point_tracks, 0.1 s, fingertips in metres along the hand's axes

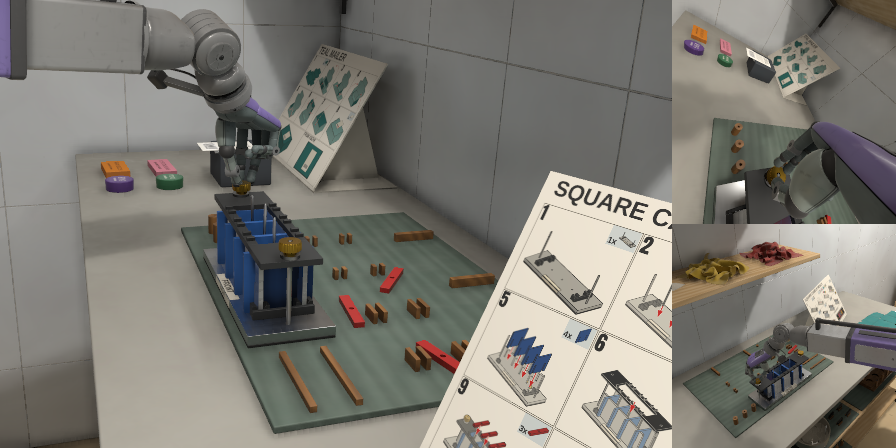R -141 -71 1099, -4 95 32, 37 -28 88, 13, tips 14 34 120, 24 62 123, 6 62 122, -9 31 76, -18 32 69. Base. Camera 1229, 4 -95 -32
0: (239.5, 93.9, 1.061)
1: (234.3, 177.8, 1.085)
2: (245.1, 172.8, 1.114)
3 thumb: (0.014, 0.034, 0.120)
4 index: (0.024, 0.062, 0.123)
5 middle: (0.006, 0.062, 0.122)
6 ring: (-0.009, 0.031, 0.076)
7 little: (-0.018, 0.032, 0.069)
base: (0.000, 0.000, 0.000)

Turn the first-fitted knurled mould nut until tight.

0: (240.0, 102.0, 1.065)
1: (236.2, 184.3, 1.094)
2: (243.0, 181.2, 1.112)
3 thumb: (0.015, 0.039, 0.119)
4 index: (0.023, 0.058, 0.122)
5 middle: (0.006, 0.060, 0.122)
6 ring: (-0.009, 0.030, 0.074)
7 little: (-0.018, 0.032, 0.067)
